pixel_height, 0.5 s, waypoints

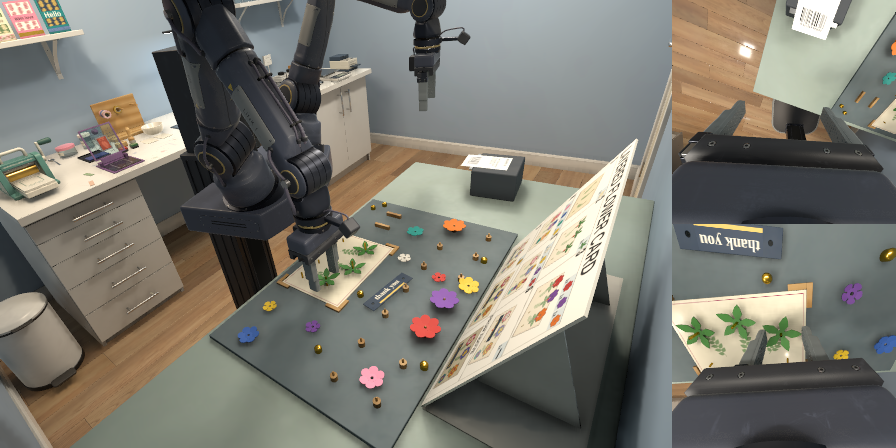R -85 481 580, 0 100 0, -60 0 -80, 50. L 211 294 1045, 0 100 0, -36 0 -93, 110. Base. Camera 522, -7 53 84, 99 13 0

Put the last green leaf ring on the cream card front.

R324280028500500500498 L426099228 B500500500
